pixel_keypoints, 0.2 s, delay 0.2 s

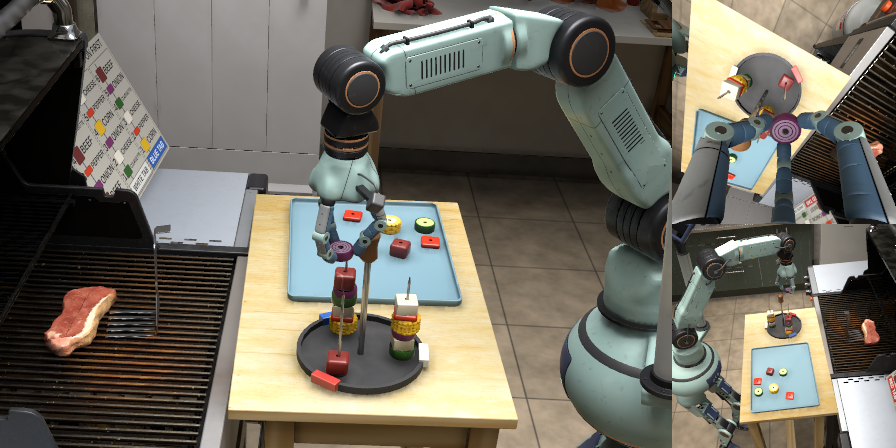R 7 31 1353, -4 86 51, -100 -6 3, 32, tips 0 -23 146, 22 12 146, -20 11 146. Base. Camera 1832, 6 -88 -47

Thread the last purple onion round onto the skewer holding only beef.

R513430496522544496497542496t500508497i490495496m510495495 B500500500
